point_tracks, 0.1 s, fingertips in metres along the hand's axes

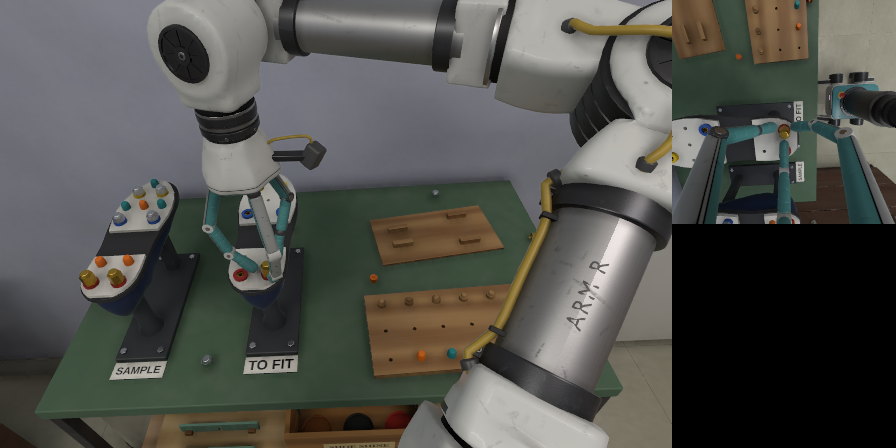R -93 54 554, 6 74 67, -54 59 -60, 25, tips 0 -19 200, 16 9 200, -16 9 199. Base. Camera 590, -6 -74 -67
0: (247.2, 192.6, 0.474)
1: (275.9, 252.8, 0.568)
2: (254.7, 274.3, 0.541)
3 thumb: (0.000, -0.019, 0.200)
4 index: (0.016, 0.009, 0.200)
5 middle: (-0.016, 0.009, 0.199)
base: (0.000, 0.000, 0.000)

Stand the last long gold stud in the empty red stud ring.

0: (248.6, 188.4, 0.472)
1: (276.8, 249.5, 0.565)
2: (255.4, 271.2, 0.538)
4 index: (0.017, 0.009, 0.200)
